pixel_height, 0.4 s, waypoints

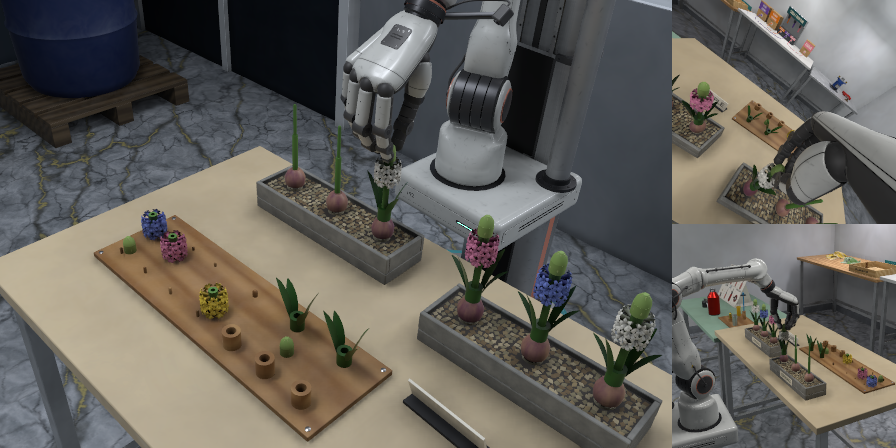R 102 532 971, 0 100 0, -70 0 -71, 8, tips 21 51 176, 32 85 179, 6 76 178, -18 73 173, -39 75 155. Base. Camera 764, 2 58 81, 100 -3 0

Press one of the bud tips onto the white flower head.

R389143231500500500508t500496500i500505500m500507500r500506500l500506500 B500500500
